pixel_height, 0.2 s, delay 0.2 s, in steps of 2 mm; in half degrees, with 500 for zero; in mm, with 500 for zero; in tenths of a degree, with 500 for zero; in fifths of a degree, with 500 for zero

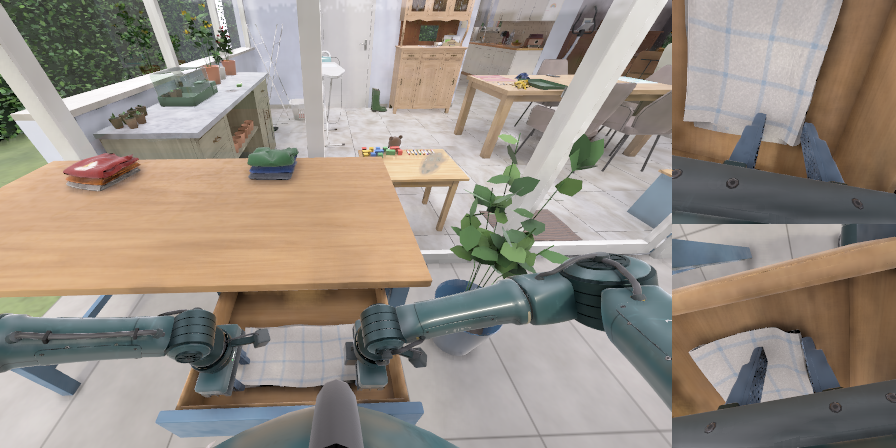R 52 582 219, -10 99 9, 3 10 -99, 39. L -203 582 209, 9 99 9, 3 9 -100, 39. Base. Head 0 39. Camera 1306, 0 63 78, 100 0 0

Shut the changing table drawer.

R360371366500500500503 L238376366500500500503 B500500500 E500500
